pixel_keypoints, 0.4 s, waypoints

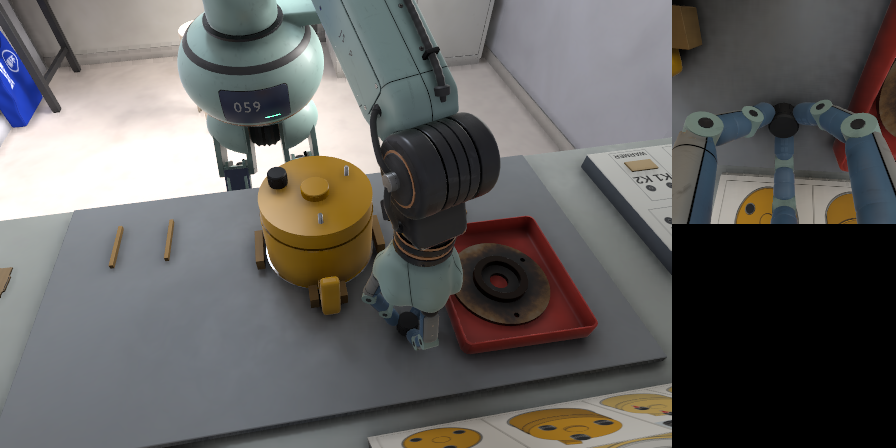R 91 121 534, 3 67 74, 96 17 -20, 20, tips 0 -17 146, 15 9 146, -16 10 146. Base. Camera 518, -2 -67 -74

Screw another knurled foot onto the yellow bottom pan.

R572501438553604437572598458t500509496i488492494m512493494 B500500500
